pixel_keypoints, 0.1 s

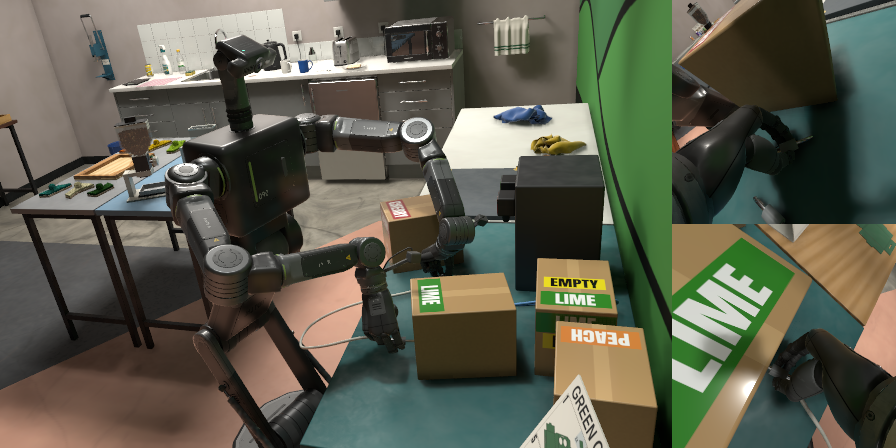R 139 266 1312, 33 70 63, -3 68 -73, 11, tips 14 30 124, 23 56 126, 6 55 125, -10 43 56, -22 42 51. L 297 145 1609, 22 85 47, 54 30 -79, 12, tips 16 -34 124, 24 -61 125, 6 -60 125, -10 -43 56, -22 -42 51. Base. Camera 857, -13 -90 -42

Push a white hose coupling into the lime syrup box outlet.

R546628499560670496560681502t503525491i497485494m499489494r499499501l500500500 L599522500608579503602574497t502478492i498511496m499510495r500500500l501501500 B500500500
